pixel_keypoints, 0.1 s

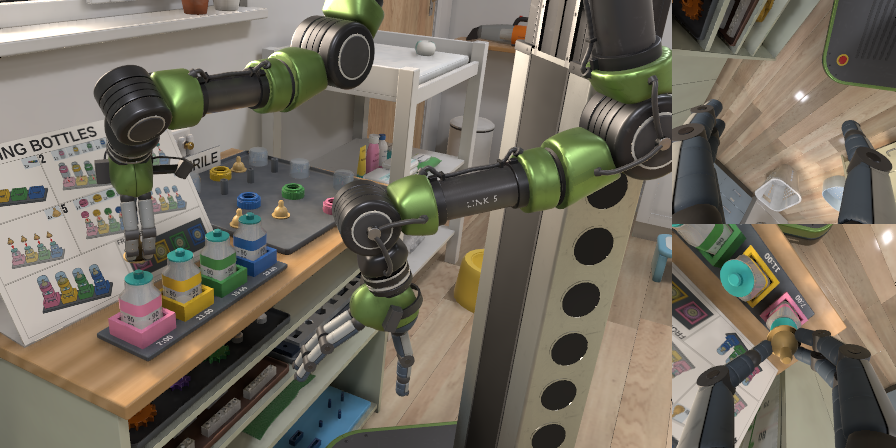R -291 30 947, -5 91 41, 42 39 -82, 22, tips 0 -20 145, 12 20 147, -12 18 147. L 24 205 873, -34 87 34, 92 25 29, 126, tips 0 75 145, 12 -74 147, -12 -74 147. Base. Camera 592, 5 -91 -41

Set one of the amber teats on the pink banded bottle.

R295422504300531497303543510t500508498i500490497m500494498 L550615500565740500466710500 B500500500
